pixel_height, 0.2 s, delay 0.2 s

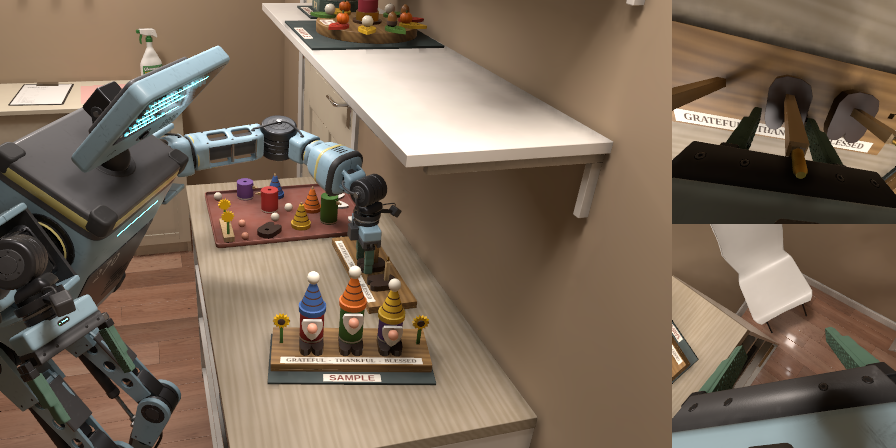R -312 653 689, 50 82 -28, -48 0 -88, 110. L 115 881 1427, 2 100 0, 25 0 -97, 61. Base. Camera 920, 2 48 88, 100 -5 0

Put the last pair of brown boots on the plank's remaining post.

R094387267 L348244068501542501500 B500500500
